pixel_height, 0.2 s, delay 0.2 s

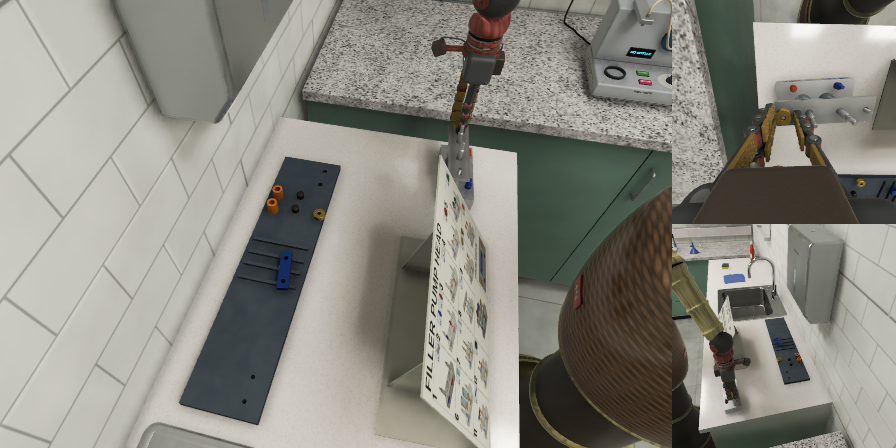R 272 648 763, 0 100 0, -17 0 -98, 29. Base. Camera 779, -1 81 59, 100 1 0

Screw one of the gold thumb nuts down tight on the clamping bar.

R461118131500398501500 B500500500
